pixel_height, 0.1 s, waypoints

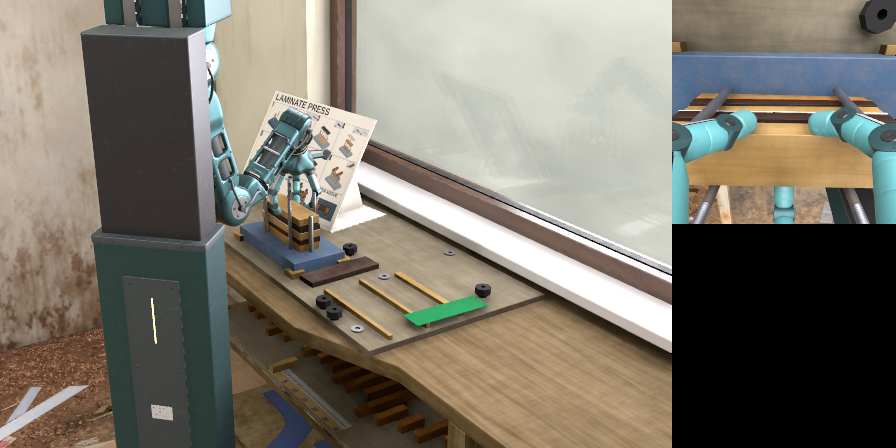R -103 791 2113, 0 100 0, 5 0 -100, 61, tips 0 -33 151, 27 15 151, -45 26 153. Base. Camera 926, 0 37 93, 100 0 0

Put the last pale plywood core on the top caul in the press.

R295205133500500500485t500504499i492495497m516491497 B500500500
